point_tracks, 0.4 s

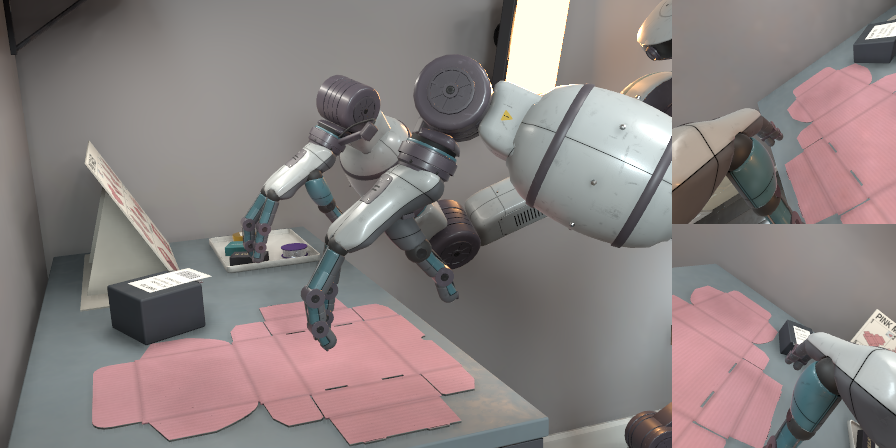R -62 35 1243, 10 96 25, -95 16 -26, 119, tips 21 -23 146, 30 131 153, 6 131 154. L 53 100 844, 18 95 25, 94 -24 23, 119, tips 21 24 146, 30 -131 153, 6 -130 154. Base. Camera 1283, -5 -97 -22
0: (290.2, 173.8, 1.213)
1: (337.3, 236.8, 1.261)
2: (257.7, 250.9, 1.224)
3: (0.021, -0.023, 0.146)
4: (0.030, 0.131, 0.153)
5: (0.006, 0.131, 0.154)
10: (363.8, 210.5, 0.814)
11: (436.9, 294.8, 0.861)
12: (324.1, 327.4, 0.828)
13: (0.021, 0.024, 0.146)
14: (0.030, -0.131, 0.153)
15: (0.006, -0.130, 0.154)
base: (0.000, 0.000, 0.000)

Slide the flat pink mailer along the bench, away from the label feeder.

0: (273.6, 205.8, 1.212)
1: (327.3, 263.2, 1.259)
2: (248.4, 284.9, 1.227)
3: (0.022, -0.017, 0.149)
4: (0.030, 0.129, 0.154)
5: (0.006, 0.129, 0.154)
10: (345.8, 270.5, 0.817)
11: (416.6, 351.3, 0.864)
12: (312.0, 385.4, 0.831)
13: (0.021, 0.010, 0.153)
14: (0.030, -0.117, 0.155)
15: (0.006, -0.118, 0.154)
